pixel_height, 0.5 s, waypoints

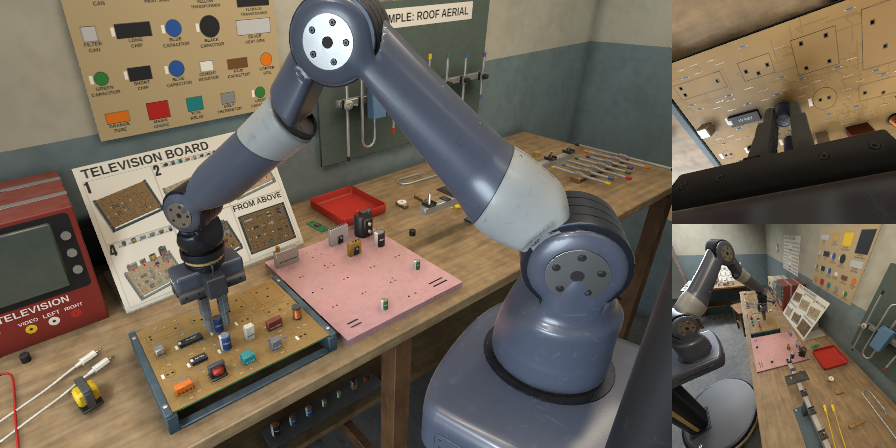R -227 520 635, 0 100 0, 82 0 57, 16. Base. Camera 564, -2 47 88, 100 4 0

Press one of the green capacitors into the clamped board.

R216320044501500500512 B500500500
